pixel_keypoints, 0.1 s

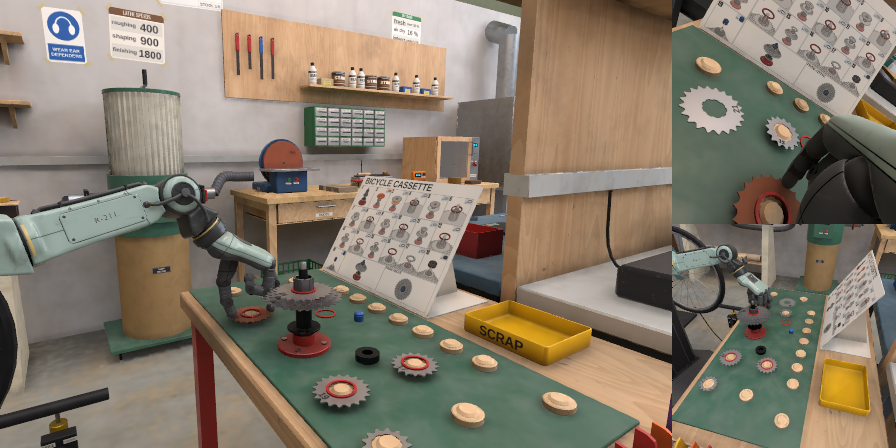R -168 164 855, 2 98 19, 93 -9 36, 37, tips 19 17 149, 19 95 150, 8 52 82, -13 50 72. Base. Camera 340, 0 -98 -18

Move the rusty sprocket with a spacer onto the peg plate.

R412532500399623498432616502t501494500i500507500m500500508r500498507
